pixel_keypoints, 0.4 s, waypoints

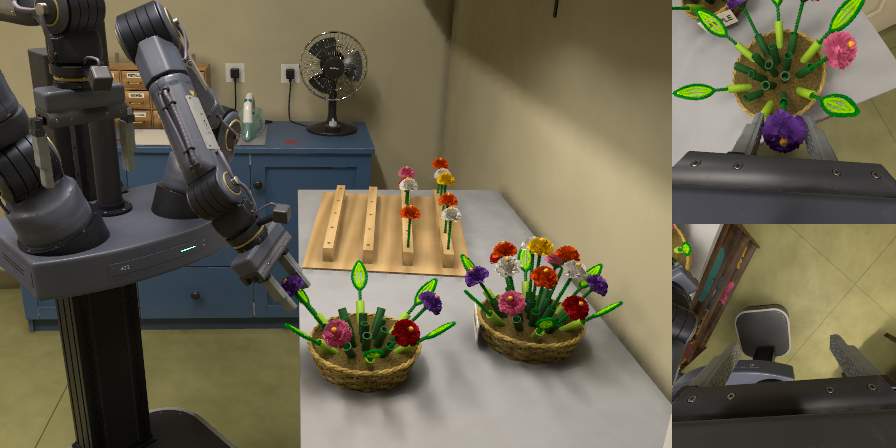R -353 -77 985, -2 92 38, -73 25 -64, 110. L -70 119 1193, 57 75 33, -37 60 -71, 47. Base. Camera 1512, 2 -93 -38

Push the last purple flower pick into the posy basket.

R244293500296405500209432500 L428544509463637512476604506 B500500500
